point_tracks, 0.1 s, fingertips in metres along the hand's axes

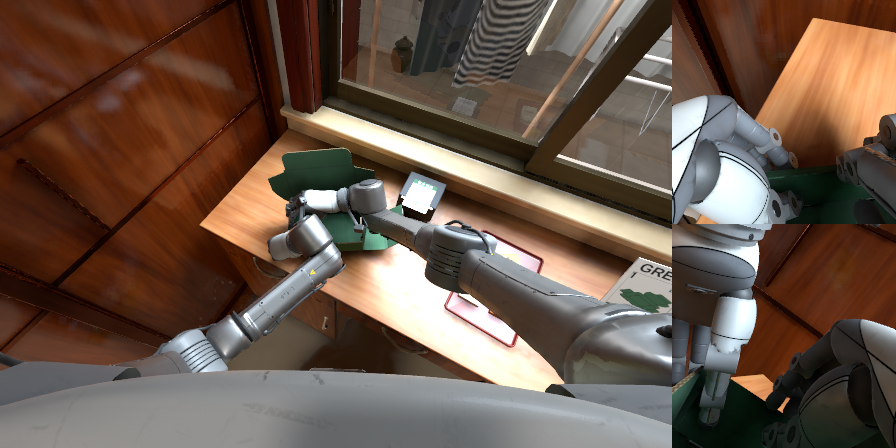R -114 -11 881, -57 42 70, -82 -32 -48, 12, tips 16 38 134, 25 66 136, 6 67 136, -11 64 131. L -130 55 885, 17 5 98, 94 -32 -14, 4, tips 18 -44 132, 27 -61 134, 6 -68 134, -11 -68 131. Base. Head 2 58. Camera 816, 0 -53 -85
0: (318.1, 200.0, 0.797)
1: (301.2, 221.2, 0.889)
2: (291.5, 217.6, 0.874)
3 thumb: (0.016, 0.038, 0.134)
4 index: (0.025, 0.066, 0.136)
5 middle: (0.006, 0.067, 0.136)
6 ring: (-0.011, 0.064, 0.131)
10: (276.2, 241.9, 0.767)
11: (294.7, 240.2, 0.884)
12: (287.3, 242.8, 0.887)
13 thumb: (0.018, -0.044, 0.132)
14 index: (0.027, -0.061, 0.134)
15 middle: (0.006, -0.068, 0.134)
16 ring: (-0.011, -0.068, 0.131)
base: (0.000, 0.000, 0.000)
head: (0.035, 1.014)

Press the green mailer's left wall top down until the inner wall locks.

0: (318.5, 202.6, 0.806)
1: (300.5, 222.8, 0.896)
2: (294.5, 220.7, 0.886)
3 thumb: (0.016, 0.037, 0.135)
4 index: (0.024, 0.062, 0.135)
5 middle: (0.007, 0.062, 0.135)
10: (276.8, 241.9, 0.769)
11: (294.7, 240.6, 0.886)
12: (288.6, 242.7, 0.888)
13 thumb: (0.019, -0.081, 0.112)
14 index: (0.021, -0.039, 0.124)
15 middle: (0.006, -0.058, 0.130)
16 ring: (-0.011, -0.062, 0.129)
